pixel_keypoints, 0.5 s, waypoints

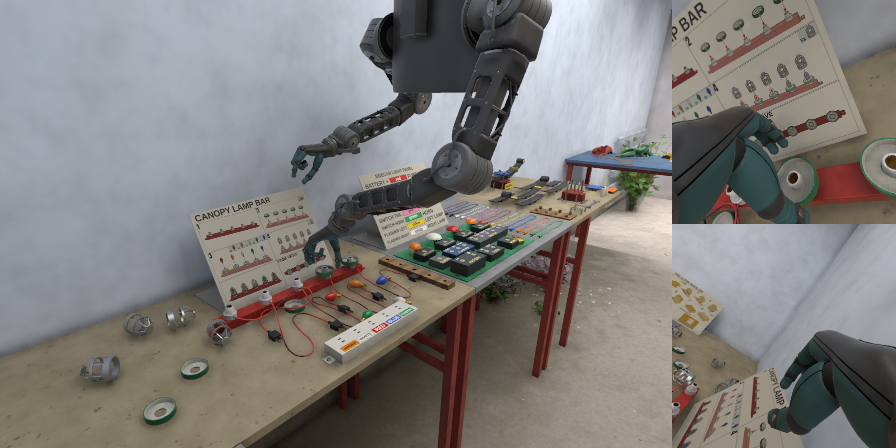R -113 -149 1250, -44 89 -6, -66 -37 -66, 16, tips 15 25 125, 15 69 126, 7 44 74, -10 40 66. L -36 118 1237, 4 94 34, 90 12 -43, 77, tips 15 -1 125, 24 -93 126, 7 -92 126, -10 -40 66. Base. Camera 588, -2 -95 -32

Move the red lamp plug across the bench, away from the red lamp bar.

R480378500t500500500i500500500m500500500r500500500 L486485491503542496471537487t500500500i500500500m500500500r500500500 B500500500
